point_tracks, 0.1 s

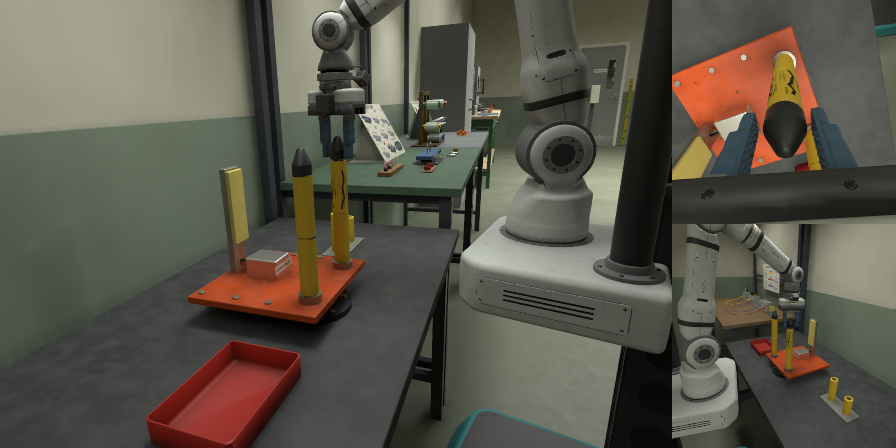R 3 -148 848, 4 96 28, 80 14 -59, 44. Camera 409, -4 -96 -28
0: (334.4, 89.3, 0.815)
1: (324.5, 150.2, 0.866)
2: (349.4, 151.3, 0.829)

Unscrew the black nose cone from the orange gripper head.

0: (334.4, 89.1, 0.815)
1: (330.4, 149.3, 0.876)
2: (343.4, 151.8, 0.820)
